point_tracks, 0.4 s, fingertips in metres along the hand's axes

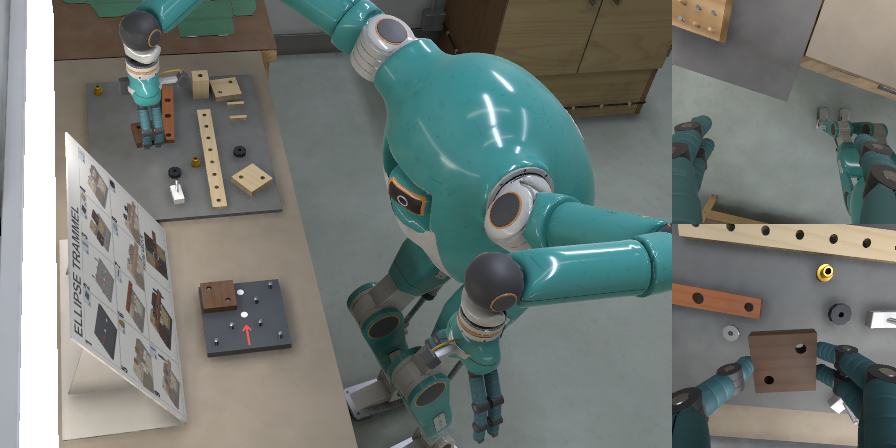R -370 -185 1853, -9 68 73, 35 71 -61, 52, tips 0 -35 145, 12 35 147, -12 35 146. L 170 229 1318, -9 68 73, -46 -68 57, 126, tips 0 75 145, 12 -74 147, -12 -74 147. Base. Camera 1339, 9 -68 -73
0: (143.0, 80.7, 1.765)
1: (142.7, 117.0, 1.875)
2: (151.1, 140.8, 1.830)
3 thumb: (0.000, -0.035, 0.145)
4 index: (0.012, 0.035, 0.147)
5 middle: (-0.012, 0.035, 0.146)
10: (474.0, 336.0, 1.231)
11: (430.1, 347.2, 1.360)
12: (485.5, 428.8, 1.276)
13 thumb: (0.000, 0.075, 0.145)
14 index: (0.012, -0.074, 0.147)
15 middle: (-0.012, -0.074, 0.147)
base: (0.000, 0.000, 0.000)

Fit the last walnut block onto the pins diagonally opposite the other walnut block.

0: (165.4, 109.7, 1.709)
1: (165.2, 148.1, 1.815)
2: (171.6, 168.4, 1.778)
3 thumb: (0.000, -0.017, 0.141)
4 index: (0.012, 0.021, 0.144)
5 middle: (-0.012, 0.021, 0.144)
10: (474.1, 336.0, 1.231)
11: (430.1, 347.2, 1.360)
12: (485.5, 428.8, 1.276)
